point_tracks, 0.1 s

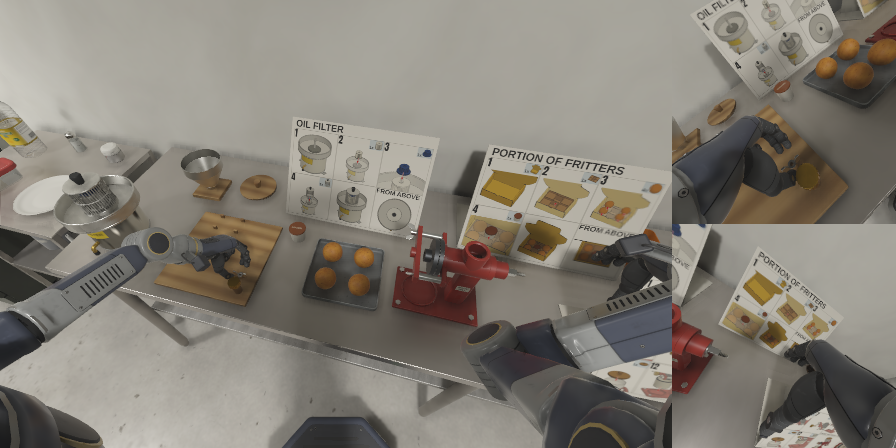R 476 103 506, 0 64 76, 42 -69 59, 96, tips 15 -12 123, 21 106 124, 4 106 125, -13 107 122, -28 104 102. L -260 118 756, 18 71 68, -50 66 -56, 32, tips 15 -23 124, 24 -70 126, 6 -70 125, -10 -40 66, -21 -39 59. Base. Head 0 50. Camera 1526, 0 -64 -77
0: (664.7, 241.0, 0.415)
1: (609.3, 310.1, 0.472)
2: (600.9, 256.6, 0.540)
3: (0.015, -0.012, 0.123)
4: (0.021, 0.106, 0.124)
5: (0.004, 0.106, 0.125)
6: (-0.013, 0.107, 0.122)
7: (-0.028, 0.104, 0.102)
10: (215.3, 237.1, 0.674)
11: (229.5, 275.4, 0.742)
12: (243.2, 260.6, 0.771)
13: (0.015, -0.023, 0.124)
14: (0.024, -0.070, 0.126)
15: (0.006, -0.070, 0.125)
16: (-0.010, -0.040, 0.066)
17: (-0.021, -0.039, 0.059)
base: (0.000, 0.000, 0.000)
head: (0.002, 0.871)

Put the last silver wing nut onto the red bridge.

0: (664.6, 240.9, 0.415)
1: (609.1, 310.0, 0.472)
2: (600.7, 256.5, 0.540)
10: (218.1, 242.6, 0.691)
11: (231.7, 279.6, 0.758)
12: (245.0, 264.9, 0.787)
15: (0.006, -0.071, 0.125)
16: (-0.010, -0.040, 0.065)
